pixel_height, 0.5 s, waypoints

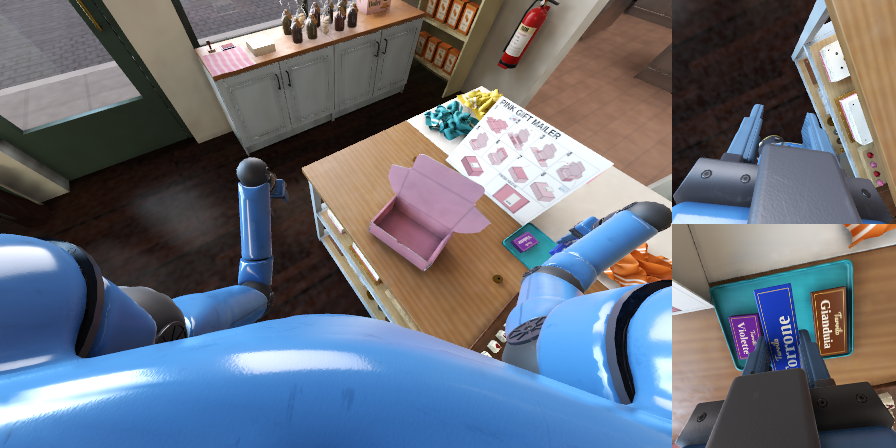R 763 675 293, 15 98 10, 54 1 -84, 35. L -202 636 456, 1 94 34, 100 0 -4, 49. Base. Camera 787, 0 88 48, 100 0 0

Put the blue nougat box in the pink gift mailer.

R522254119501489500490 L277196152
